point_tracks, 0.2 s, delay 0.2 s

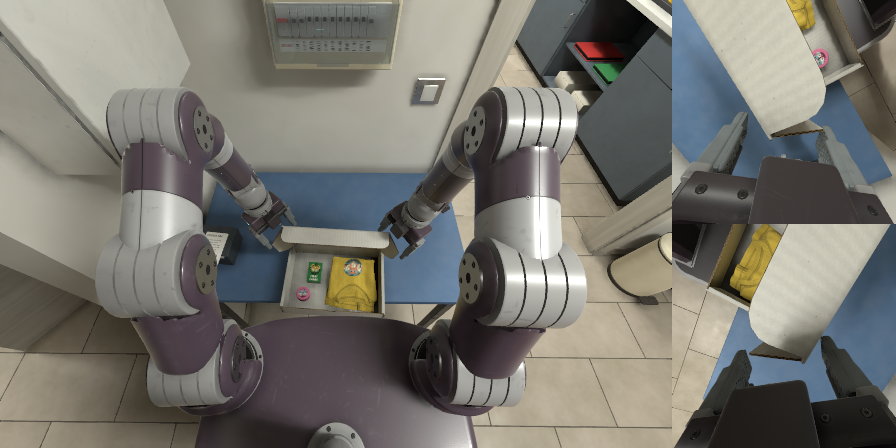R 157 45 778, -21 49 84, -58 -76 30, 83. L -156 23 791, 21 52 82, -69 68 -25, 81. Base. Head 0 58. Camera 915, 0 -53 -85
0: (412.4, 217.1, 0.677)
1: (405.4, 254.7, 0.763)
2: (381.3, 225.3, 0.794)
10: (259.5, 206.3, 0.692)
11: (264.5, 244.0, 0.778)
12: (291.7, 218.8, 0.804)
base: (0.000, 0.000, 0.000)
head: (0.000, 1.012)

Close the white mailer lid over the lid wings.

0: (408.8, 217.0, 0.675)
1: (402.1, 255.1, 0.760)
2: (378.3, 225.4, 0.792)
10: (262.5, 206.9, 0.689)
11: (267.3, 245.0, 0.774)
12: (294.2, 219.4, 0.801)
